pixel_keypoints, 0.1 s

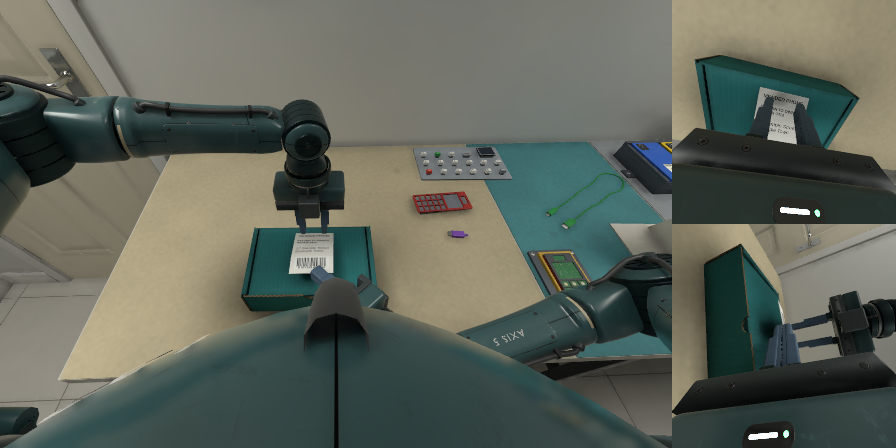R -28 87 476, -68 -49 55, -2 -73 -68, 0. L -43 4 538, 0 61 79, 100 -1 1, 30. Base. Head 0 52. Camera 537, 0 -62 -79

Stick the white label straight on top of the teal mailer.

R535652507483586506482577515 L473446530 B500500500 E500500
